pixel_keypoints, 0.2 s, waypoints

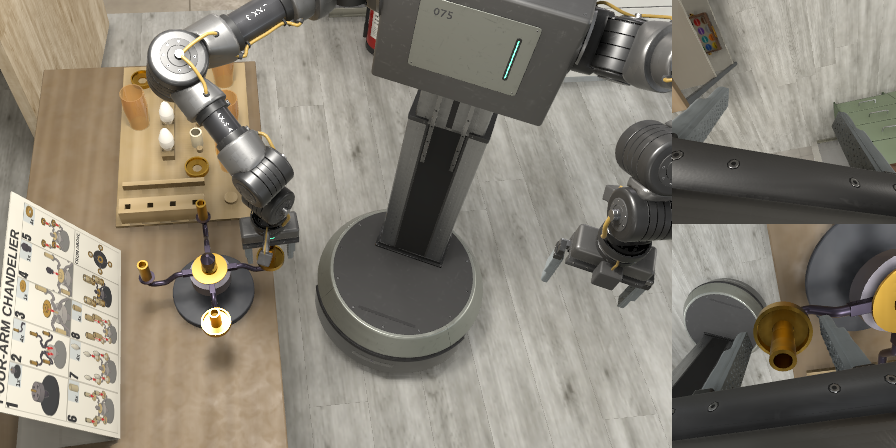R -136 63 1411, -7 53 85, -98 13 -15, 72. L 387 96 1061, -6 53 85, 94 32 -13, 110. Base. Camera 1369, 6 -53 -85

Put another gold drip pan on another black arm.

R424445504448494502402495506 L778533500 B500500500
